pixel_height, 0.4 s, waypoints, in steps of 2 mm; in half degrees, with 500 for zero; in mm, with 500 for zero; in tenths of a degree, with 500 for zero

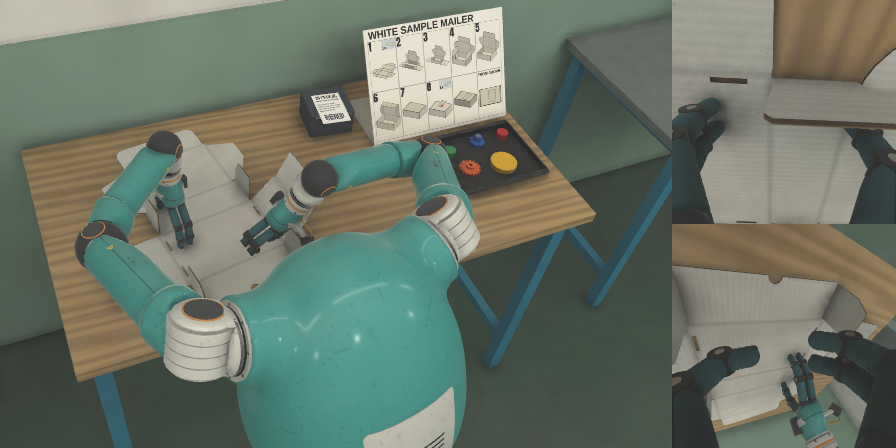R -47 1211 1002, -47 88 -1, -61 -34 -72, 40, tips 0 -29 129, 12 28 131, -12 28 130. L -257 1305 1131, 0 100 0, -55 0 83, 115, tips 0 66 145, 12 -66 147, -12 -65 146. Base. Camera 2123, 7 75 66, 100 -10 0

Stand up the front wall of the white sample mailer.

R220265450511496495499t500500501i500500500m500500500 L172224405499500499501t500501500i500502500m500500500 B500500500
